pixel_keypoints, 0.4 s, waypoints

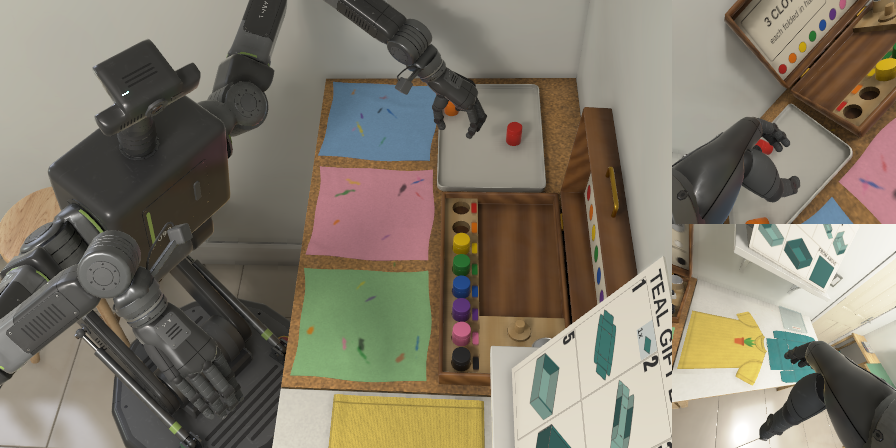R -185 213 1241, 8 63 77, 77 45 -45, 96, tips 15 -12 123, 21 106 124, 4 106 125, -13 107 122, -28 104 102. L 256 -205 1876, 8 64 76, -93 -22 28, 46, tips 15 -16 124, 24 -77 126, 7 -77 126, -10 -40 66, -21 -39 59. Base. Camera 1433, -8 -64 -77

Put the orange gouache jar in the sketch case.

R351654500 L616230556602290552629294556t500500500i500500500m500500500r500500500l501500499 B500500500
